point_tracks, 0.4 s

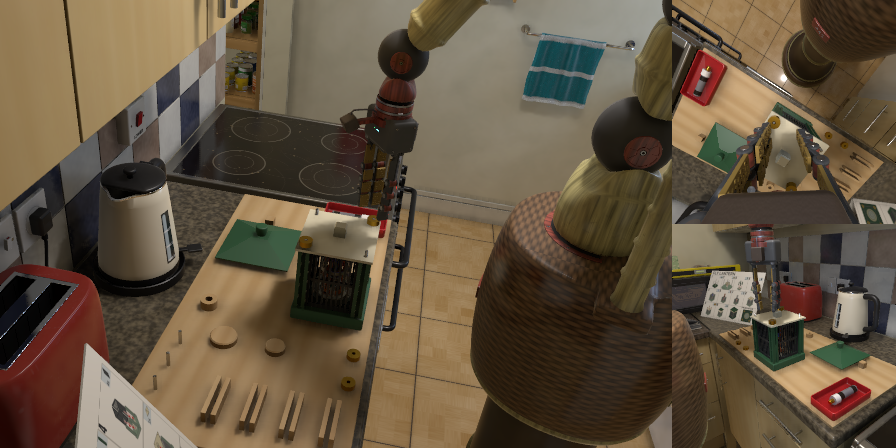R 75 -40 1174, -12 83 54, 43 54 -73, 40. Camera 1738, 11 -84 -54
0: (386.4, 142.7, 1.109)
1: (368.1, 193.3, 1.196)
2: (383.5, 210.0, 1.152)

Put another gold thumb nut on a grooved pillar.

0: (380.8, 167.8, 1.023)
1: (353.6, 225.4, 1.094)
2: (387.3, 234.6, 1.081)
